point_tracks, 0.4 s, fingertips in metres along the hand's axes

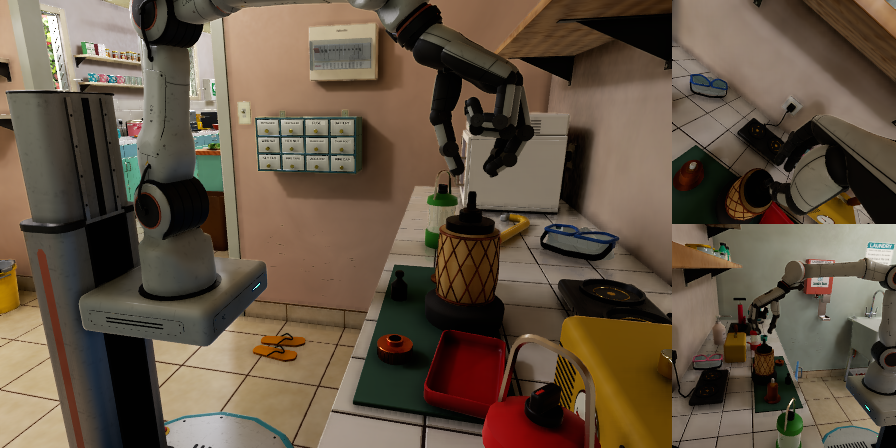R 206 -92 628, 5 97 25, 98 0 -18, 28, tips 22 42 177, 34 91 178, 9 91 178, -14 57 94, -31 55 85. Base. Camera 342, -1 -96 -27
0: (476.4, 76.4, 0.598)
1: (456.9, 161.8, 0.632)
2: (490.3, 160.8, 0.624)
3 thumb: (0.022, 0.042, 0.177)
4 index: (0.034, 0.091, 0.178)
5 middle: (0.009, 0.091, 0.178)
6 ring: (-0.014, 0.057, 0.094)
7 little: (-0.031, 0.055, 0.085)
base: (0.000, 0.000, 0.000)

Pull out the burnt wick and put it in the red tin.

0: (473.4, 88.7, 0.603)
1: (456.0, 172.6, 0.637)
2: (485.5, 171.9, 0.630)
3 thumb: (0.022, 0.045, 0.177)
4 index: (0.034, 0.090, 0.178)
5 middle: (0.009, 0.089, 0.178)
6 ring: (-0.014, 0.058, 0.094)
7 little: (-0.030, 0.055, 0.085)
